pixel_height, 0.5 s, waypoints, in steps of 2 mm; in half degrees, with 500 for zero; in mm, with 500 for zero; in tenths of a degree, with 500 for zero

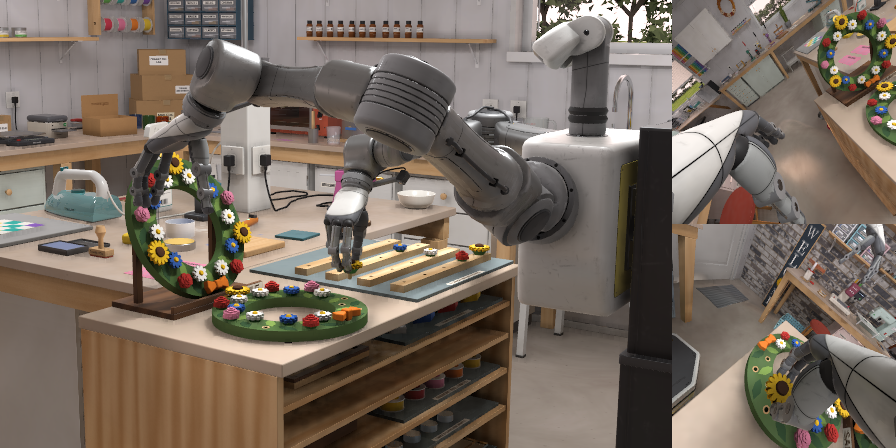R 30 460 2014, 1 100 0, -45 1 -89, 38, tips 14 24 134, 26 79 135, 7 78 135, -11 47 60. L -240 270 1594, 0 100 0, 84 0 -54, 104, tips 9 10 133, 25 -112 135, 6 -113 135, -11 -113 131. Base. Camera 1421, 0 19 98, 100 -1 0

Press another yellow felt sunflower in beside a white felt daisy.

R284281479500500501485t503534489i498482495m499483494r500499500 L179200576500500500500 B500500500
